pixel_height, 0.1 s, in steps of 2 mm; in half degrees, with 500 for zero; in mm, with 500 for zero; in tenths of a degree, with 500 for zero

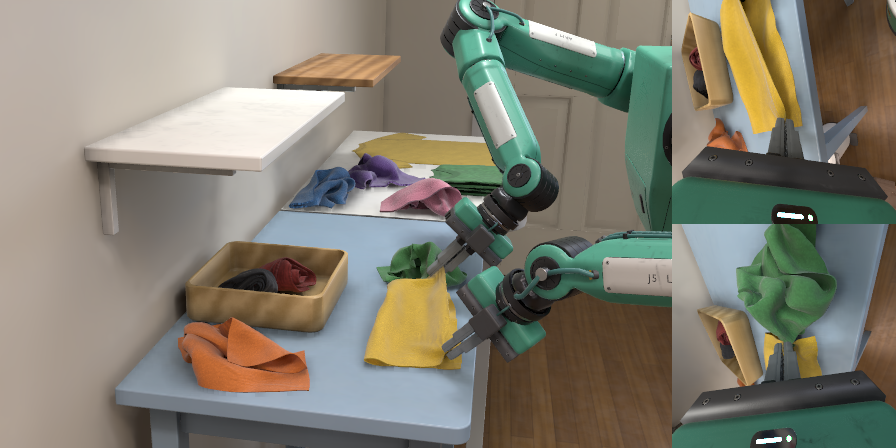R 172 483 1249, -68 73 5, 73 68 -8, 2. L 168 497 996, -53 73 43, 57 68 -46, 2. Base. Camera 1328, 0 31 95, 100 -1 0

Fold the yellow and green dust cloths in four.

R439274419501500503498 L459353412502504503501 B500500500
